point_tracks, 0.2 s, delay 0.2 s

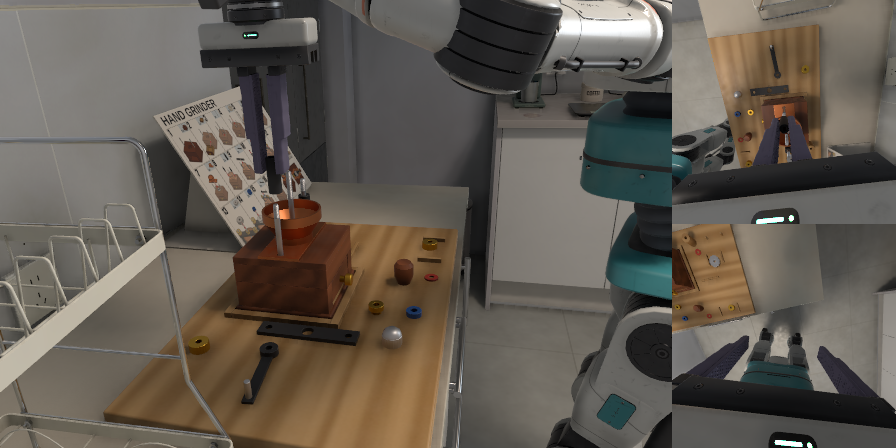R 305 -333 948, 5 92 38, 58 -34 74, 128. L -81 -77 656, 5 92 38, -97 -4 22, 16. Base. Camera 415, -5 -92 -38
0: (508.4, -34.5, 0.902)
1: (488.5, 42.4, 0.893)
2: (516.8, 36.2, 1.002)
10: (260.2, 61.8, 0.611)
11: (256.7, 161.3, 0.660)
12: (284.2, 161.6, 0.652)
base: (0.000, 0.000, 0.000)

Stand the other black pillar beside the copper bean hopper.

10: (260.1, 73.1, 0.612)
11: (262.6, 171.6, 0.660)
12: (277.9, 171.8, 0.655)
